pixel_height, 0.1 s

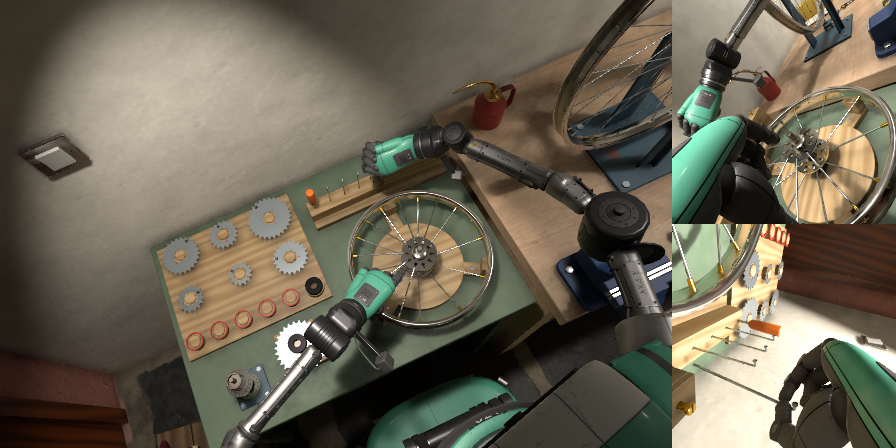R -38 992 602, -60 50 63, -72 -1 -69, 0, tips 17 38 107, 19 52 108, 7 45 65, -10 41 57, -22 41 52. L -6 1005 273, 18 96 23, -57 29 -77, 72, tips 15 12 123, 15 -106 124, 6 -43 74, -10 -40 66, -21 -39 59. Base. Camera 1181, -10 91 39, 99 11 0

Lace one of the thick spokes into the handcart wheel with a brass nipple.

R368150206488494506500t500505498i501497498m500500500r500500500l500500500 L383288191504493488490t500490503i500510503m500500499r500500499l500500499 B500500500
